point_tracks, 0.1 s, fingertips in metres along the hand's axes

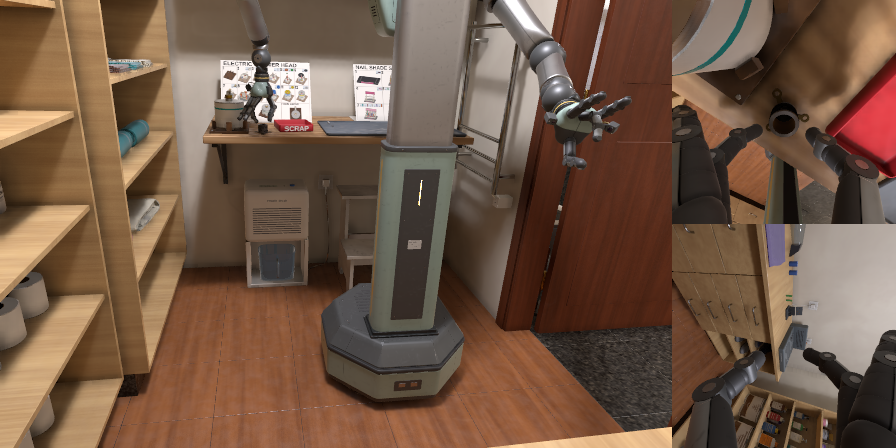R 495 -147 900, -14 62 -77, 14 -76 -63, 44, tips 0 -31 145, 23 102 129, 0 30 147, -23 102 129. L -301 -434 1888, -3 93 36, 70 -24 67, 49, tips 0 34 145, 23 -98 133, 0 -32 146, -23 -102 129. Base. Camera 1220, 4 -93 -37
0: (571.2, 121.0, 0.993)
1: (579.4, 162.0, 0.920)
2: (595.2, 134.0, 0.880)
3 thumb: (0.000, -0.031, 0.145)
4 index: (0.023, 0.102, 0.129)
5 middle: (0.000, 0.030, 0.147)
6 ring: (-0.023, 0.102, 0.129)
10: (261.1, 87.3, 1.845)
11: (268.7, 116.9, 1.912)
12: (255.0, 118.3, 1.865)
13 thumb: (0.000, 0.034, 0.145)
14 index: (0.023, -0.098, 0.133)
15 middle: (0.000, -0.032, 0.146)
16 ring: (-0.023, -0.102, 0.129)
base: (0.000, 0.000, 0.000)

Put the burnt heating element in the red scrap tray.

0: (571.0, 121.0, 0.993)
1: (579.2, 162.0, 0.921)
2: (595.2, 133.7, 0.880)
3 thumb: (0.000, -0.032, 0.145)
4 index: (0.023, 0.102, 0.130)
5 middle: (0.000, 0.030, 0.146)
6 ring: (-0.023, 0.102, 0.130)
10: (261.0, 91.8, 1.852)
11: (267.7, 121.2, 1.915)
12: (256.0, 122.5, 1.875)
13 thumb: (0.000, 0.029, 0.145)
14 index: (0.023, -0.102, 0.130)
15 middle: (0.000, -0.027, 0.146)
